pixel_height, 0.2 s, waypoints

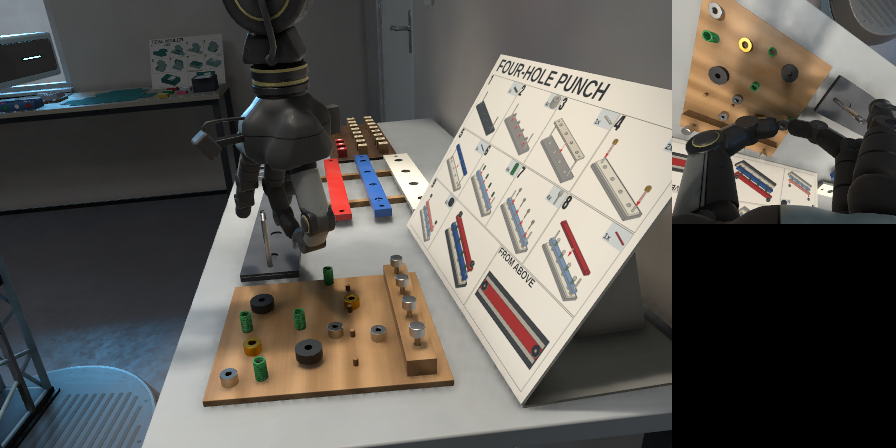R -67 262 561, -2 100 5, -47 -5 88, 11, tips 0 -19 157, 30 114 166, 0 15 160, -30 114 166. Base. Camera 360, -3 40 91, 100 8 0

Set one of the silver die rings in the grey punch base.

R290200140500504500496t500502499i500500500m500498498r500500500 B500500500
